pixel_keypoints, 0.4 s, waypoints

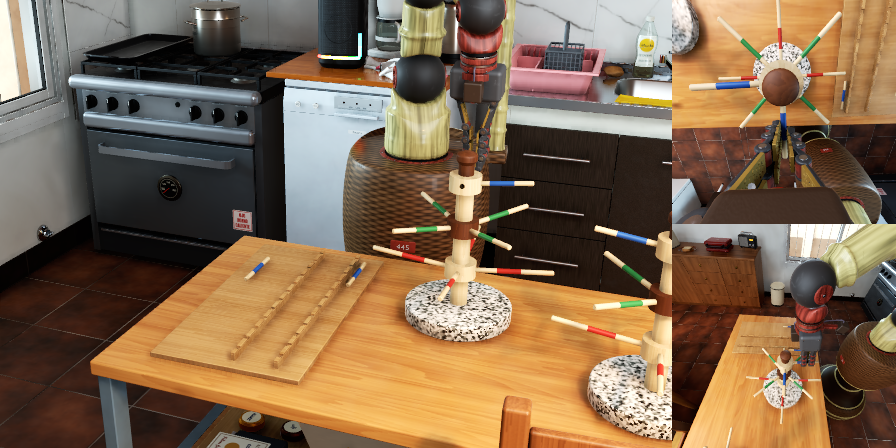R 257 -123 1613, 4 87 50, -94 -13 31, 8. Base. Camera 795, 0 -92 -38

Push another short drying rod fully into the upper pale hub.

R639311499647403497626400500 B500500500
